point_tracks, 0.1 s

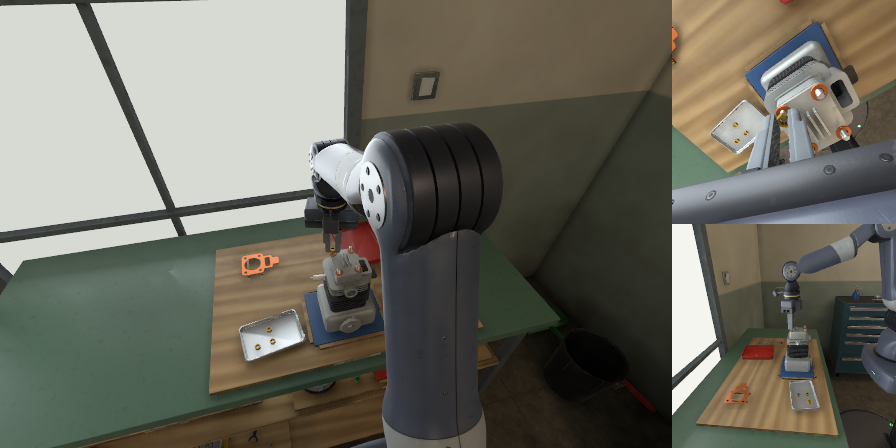R -8 51 729, 1 76 65, 100 3 -5, 12. Base. Camera 757, 0 -76 -65
0: (330.9, 203.3, 0.651)
1: (324.8, 244.9, 0.729)
2: (338.7, 245.4, 0.728)
base: (0.000, 0.000, 0.000)

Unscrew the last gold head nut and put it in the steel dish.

0: (330.5, 199.3, 0.645)
1: (327.0, 241.8, 0.723)
2: (335.8, 242.1, 0.722)
